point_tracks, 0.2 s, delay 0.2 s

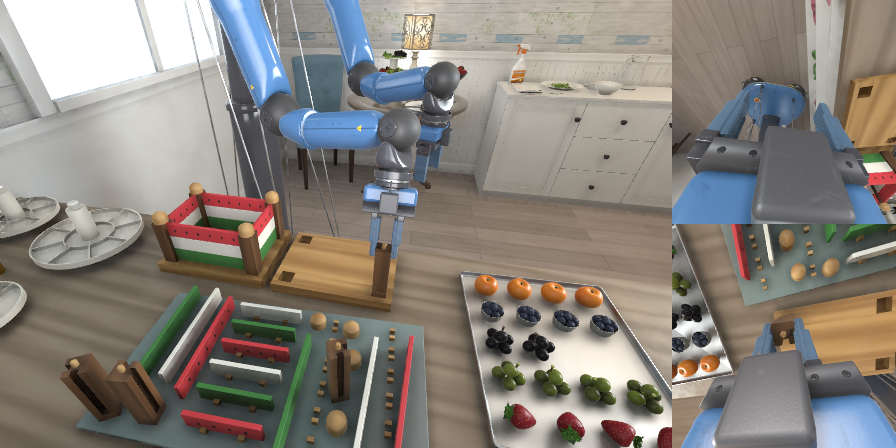R 92 50 622, -9 97 22, -97 -13 20, 29. L 243 -145 860, 1 82 57, -55 48 -68, 94. Base. Camera 539, -1 -82 -57
0: (390.6, 186.9, 0.596)
1: (395.7, 250.6, 0.618)
2: (370.1, 246.9, 0.627)
10: (433.7, 123.8, 0.792)
11: (418.1, 176.8, 0.822)
12: (433.5, 161.2, 0.899)
base: (0.000, 0.000, 0.000)

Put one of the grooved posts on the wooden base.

0: (390.0, 193.8, 0.604)
1: (387.5, 255.3, 0.629)
2: (377.3, 253.8, 0.633)
10: (433.6, 123.7, 0.792)
11: (418.0, 176.6, 0.822)
12: (433.4, 161.1, 0.899)
